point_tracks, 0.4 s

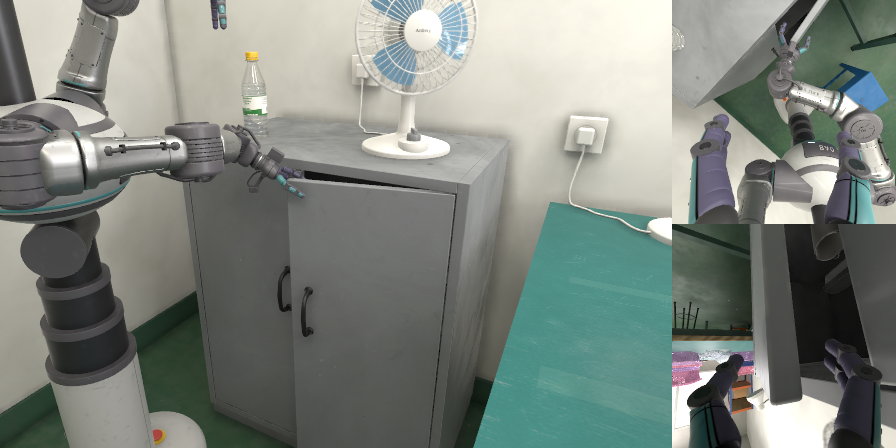R -74 -76 991, 82 52 25, -3 -40 92, 67, tips 0 -40 96, 8 38 97, -8 38 97. L -211 -369 852, 0 92 38, 29 36 -88, 83, tips 0 50 96, 8 -49 97, -8 -49 97. Camera 677, 0 -92 -38
0: (251.8, 156.5, 0.961)
1: (299.5, 194.2, 0.951)
2: (301.0, 181.1, 1.031)
3: (0.000, -0.040, 0.096)
4: (0.008, 0.038, 0.097)
5: (-0.008, 0.038, 0.097)
10: (213.9, -52.6, 0.806)
11: (222.3, 21.9, 0.806)
12: (218.2, 23.0, 0.897)
13: (0.000, 0.050, 0.096)
14: (0.008, -0.049, 0.097)
15: (-0.008, -0.049, 0.097)

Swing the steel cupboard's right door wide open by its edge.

0: (247.3, 158.8, 0.939)
1: (296.5, 196.9, 0.931)
2: (297.2, 183.6, 1.012)
3: (0.000, -0.040, 0.097)
4: (0.008, 0.039, 0.097)
5: (-0.008, 0.039, 0.097)
10: (213.9, -52.6, 0.806)
11: (222.3, 21.9, 0.806)
12: (218.3, 22.9, 0.897)
